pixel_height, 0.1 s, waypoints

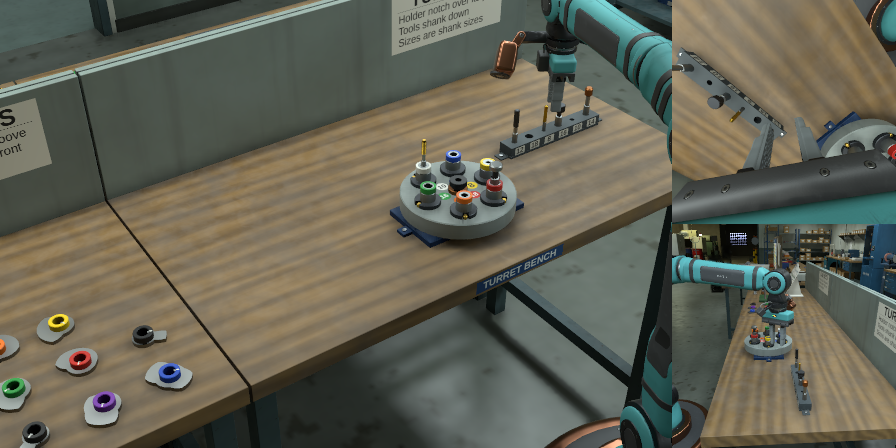R 432 946 1733, -1 100 0, -3 0 -100, 31. Base. Camera 1102, -2 59 81, 100 3 0

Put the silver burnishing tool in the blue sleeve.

R575085142501500500500 B500500500
